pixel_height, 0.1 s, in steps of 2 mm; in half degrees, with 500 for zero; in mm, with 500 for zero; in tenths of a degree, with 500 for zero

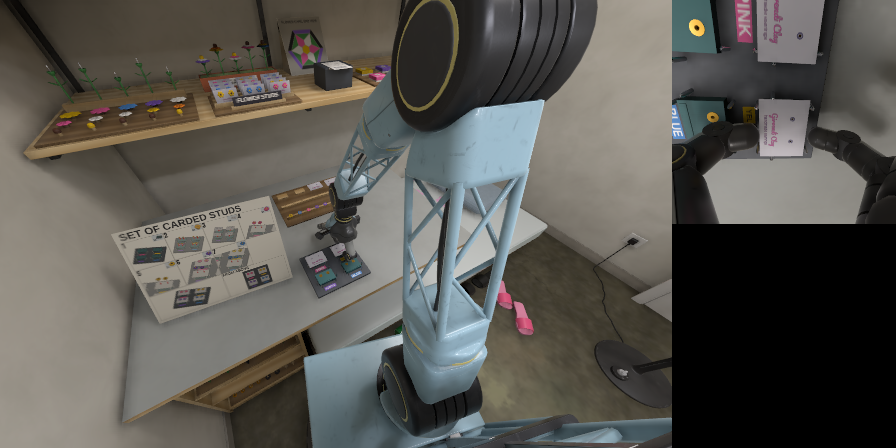R 18 687 527, -3 100 6, -47 -7 88, 48, tips 0 -37 157, 30 125 157, 0 34 160, -30 124 157. Base. Camera 1496, 0 72 69, 100 0 0

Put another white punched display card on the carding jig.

R339244413500500500501t500500500i500500500m500500500r500501499 B500500500
